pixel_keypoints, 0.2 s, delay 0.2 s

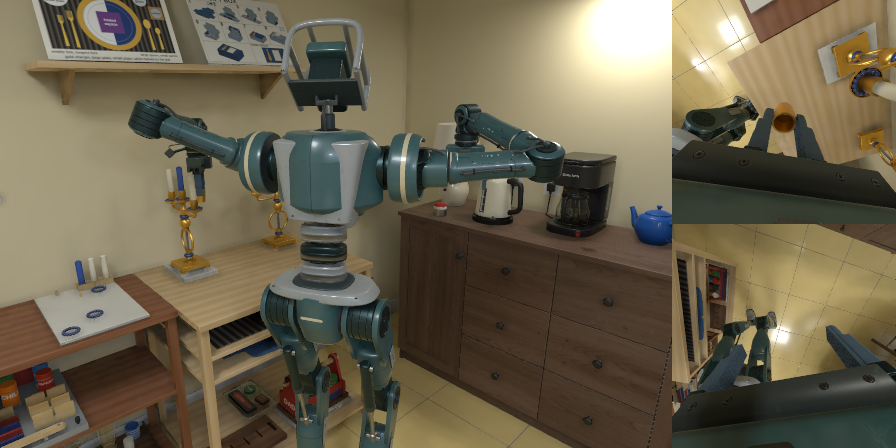R 389 -120 1384, 2 96 29, 94 8 -33, 110. L -454 -110 1517, 2 96 28, -8 -28 96, 29. Base. Camera 696, -2 -96 -28

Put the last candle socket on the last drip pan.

R629382503605439503648443503 L362395502367447498365451506 B584468427
